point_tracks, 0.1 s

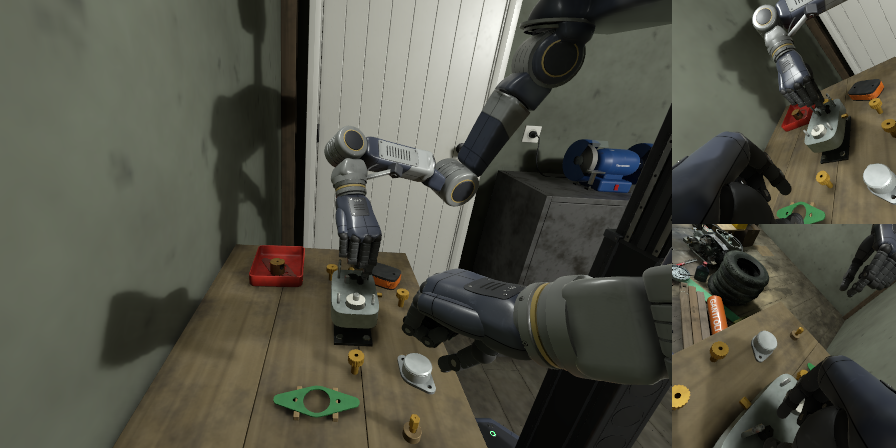R 50 84 635, -6 92 40, 26 40 -88, 10, tips 15 29 125, 15 65 125, 7 43 75, -10 40 66, -21 39 60. L 110 134 360, -22 76 61, 48 63 -61, 9, tips 15 -30 124, 15 -64 126, 7 -44 74, -10 -41 66, -22 -39 59. Base. Camera 430, 6 -92 -39
0: (367.1, 208.4, 0.587)
1: (358.2, 262.4, 0.648)
2: (363.4, 270.4, 0.621)
3: (0.015, 0.029, 0.125)
4: (0.015, 0.065, 0.125)
5: (0.007, 0.043, 0.075)
6: (-0.010, 0.040, 0.066)
7: (-0.021, 0.039, 0.060)
10: (491.4, 272.3, 0.287)
11: (444.7, 357.1, 0.351)
12: (426.8, 334.3, 0.369)
13: (0.015, -0.030, 0.124)
14: (0.015, -0.064, 0.126)
15: (0.007, -0.044, 0.074)
16: (-0.010, -0.041, 0.066)
17: (-0.022, -0.039, 0.059)
base: (0.000, 0.000, 0.000)

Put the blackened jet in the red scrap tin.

0: (366.9, 209.9, 0.588)
1: (358.0, 263.6, 0.649)
2: (363.2, 271.7, 0.622)
3: (0.014, 0.029, 0.124)
10: (491.5, 272.2, 0.287)
11: (444.9, 357.1, 0.351)
12: (426.9, 334.2, 0.369)
13: (0.015, -0.029, 0.124)
14: (0.015, -0.064, 0.125)
17: (-0.022, -0.040, 0.059)
